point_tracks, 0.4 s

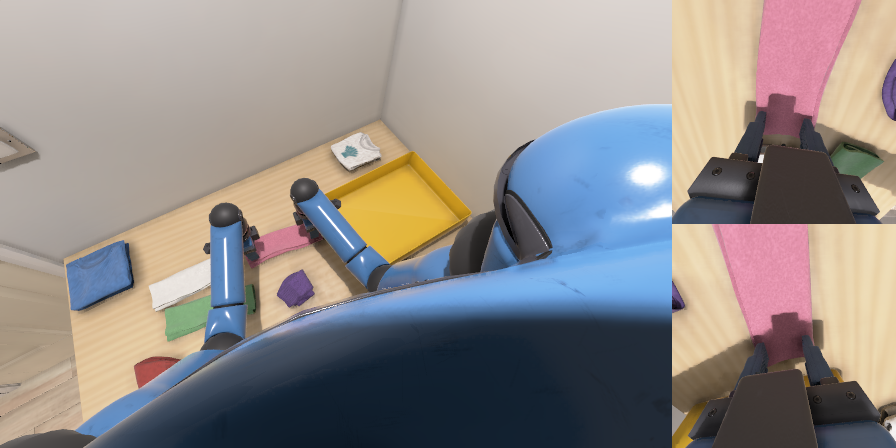R -85 13 882, 0 44 90, -37 -83 41, 50. L -278 83 846, -1 45 89, 40 82 -41, 50. Base. Camera 831, 0 -45 -89
0: (307.1, 209.9, 0.774)
1: (313.8, 235.5, 0.868)
2: (307.1, 218.4, 0.896)
10: (238.8, 233.2, 0.739)
11: (253.7, 257.4, 0.832)
12: (248.0, 239.2, 0.860)
base: (0.000, 0.000, 0.000)

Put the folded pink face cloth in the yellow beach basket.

0: (307.7, 212.9, 0.789)
1: (314.2, 237.8, 0.883)
2: (307.6, 220.9, 0.911)
10: (240.4, 235.1, 0.754)
11: (255.0, 258.8, 0.847)
12: (249.6, 240.9, 0.876)
